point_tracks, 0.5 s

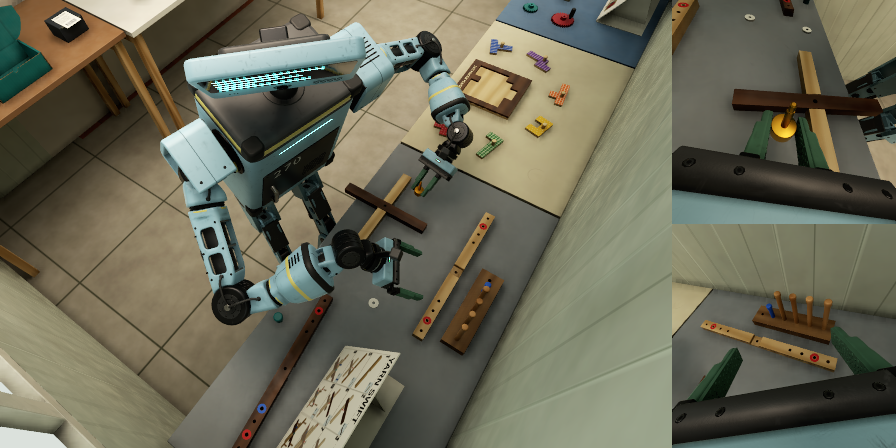R 203 127 1098, 84 33 43, -8 86 -50, 110. L 268 -110 1396, -56 80 22, -70 -60 38, 29. Base. Camera 1240, -4 -50 -86
0: (377.5, 259.3, 1.046)
1: (415.2, 250.2, 1.130)
2: (415.9, 297.6, 1.065)
10: (441.6, 157.6, 1.370)
11: (412.6, 184.4, 1.406)
12: (424.4, 193.1, 1.387)
base: (0.000, 0.000, 0.000)

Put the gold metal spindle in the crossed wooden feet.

0: (377.6, 259.3, 1.046)
1: (415.3, 250.3, 1.130)
2: (416.0, 297.7, 1.065)
10: (416.7, 151.0, 1.388)
11: (386.9, 173.8, 1.432)
12: (390.1, 178.1, 1.422)
